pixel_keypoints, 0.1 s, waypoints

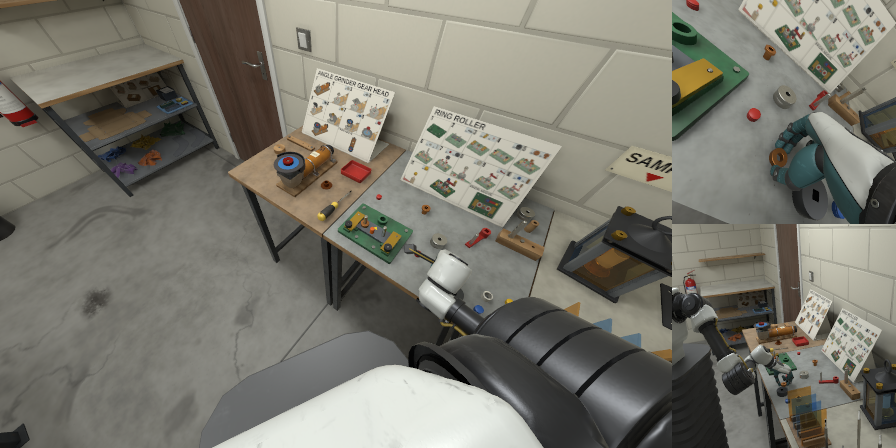R 309 155 747, 0 61 79, 61 -63 48, 24, tips 15 24 125, 24 63 126, 6 64 126, -10 40 66, -21 39 60. Base. Head -22 52. Camera 701, 0 -62 -79

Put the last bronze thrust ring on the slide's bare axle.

R611542499595577504599567494t502515496i499496498m500495497r500500497l500500498 B500500500 E502500
